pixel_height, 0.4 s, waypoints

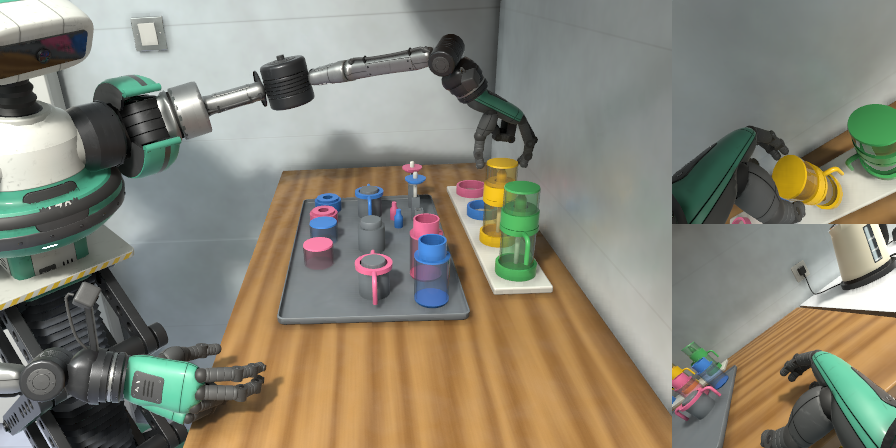R -163 470 614, 62 34 71, 76 0 -65, 74, tips 15 2 124, 24 91 125, 6 92 125, -10 40 66, -21 39 60. L 292 338 1009, 0 100 -1, -100 0 -3, 64, tips 15 -7 125, 24 -86 126, 6 -86 125, -10 -40 63, -22 -40 58. Base. Camera 516, -2 41 91, 100 5 0

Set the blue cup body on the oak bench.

R232361047t500500500i500500500m500500500r500500500l500500500 L489151208501527499489t500494500i500506500m500505500r500500502l500501502 B500500500
